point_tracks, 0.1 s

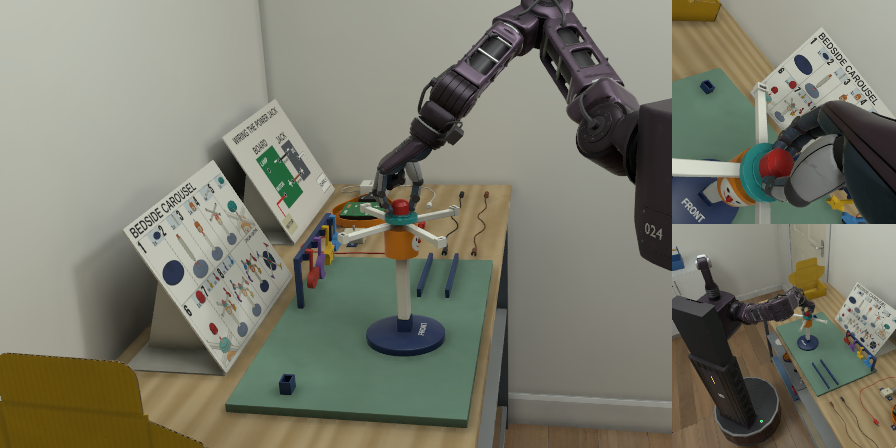R 108 -31 1460, 8 94 33, -100 7 5, 22, tips 13 22 104, 20 57 105, 6 57 105, -8 34 48, -18 34 43. Base. Camera 730, -7 -94 -34
0: (395.1, 134.9, 1.420)
1: (411.9, 203.7, 1.459)
2: (386.7, 205.5, 1.461)
3: (0.013, 0.022, 0.104)
4: (0.020, 0.057, 0.105)
5: (0.006, 0.057, 0.105)
6: (-0.008, 0.034, 0.048)
7: (-0.018, 0.034, 0.043)
base: (0.000, 0.000, 0.000)

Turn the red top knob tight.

0: (395.4, 134.5, 1.421)
1: (406.3, 204.9, 1.454)
2: (391.5, 203.4, 1.467)
3: (0.014, 0.036, 0.100)
4: (0.019, 0.050, 0.103)
5: (0.005, 0.048, 0.102)
6: (-0.009, 0.035, 0.047)
7: (-0.018, 0.035, 0.042)
